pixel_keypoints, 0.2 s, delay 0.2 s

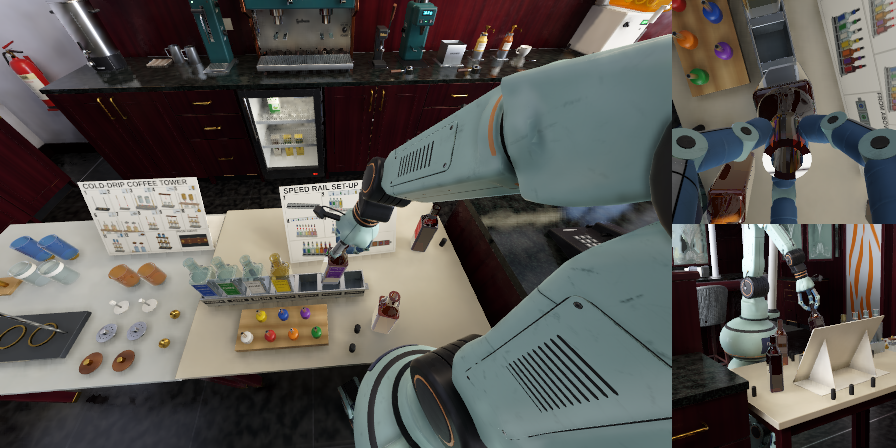R 17 61 586, -28 52 81, 62 -54 57, 21, tips 0 -18 145, 18 10 146, -15 9 145. Base. Camera 1552, 0 -63 -77

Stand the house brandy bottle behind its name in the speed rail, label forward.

R518502506499540514504532499t500519490i472483480m527488483 B500500500
